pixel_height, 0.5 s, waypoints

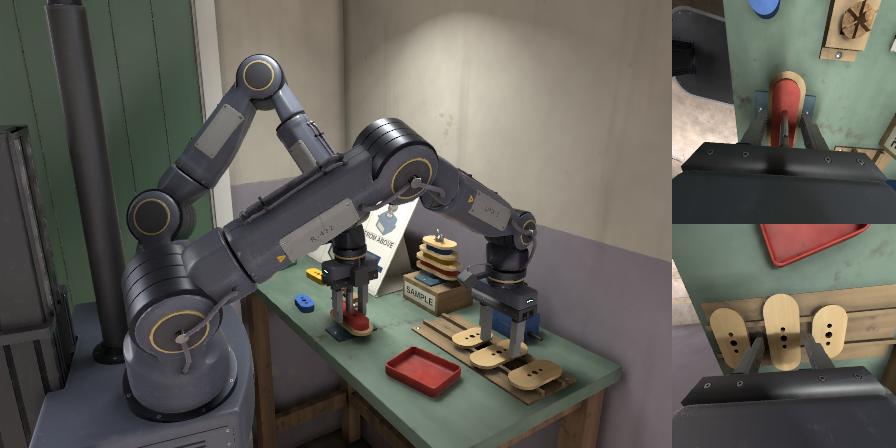R 293 486 819, 0 100 0, -50 0 86, 58. L 19 487 950, 0 100 0, 86 0 51, 47. Base. Camera 528, -1 29 96, 100 2 0

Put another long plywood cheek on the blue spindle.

R499349025500499500500 L346272124501500499503 B500500500
